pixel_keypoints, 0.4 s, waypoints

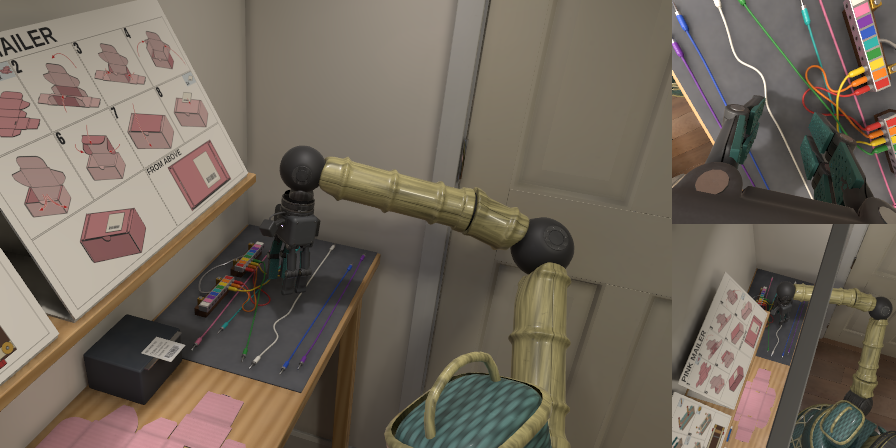R -99 108 1236, -16 91 38, -52 -40 75, 54. Base. Camera 763, 6 -87 -48

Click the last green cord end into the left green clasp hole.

R464534442463619478434586453 B500500500
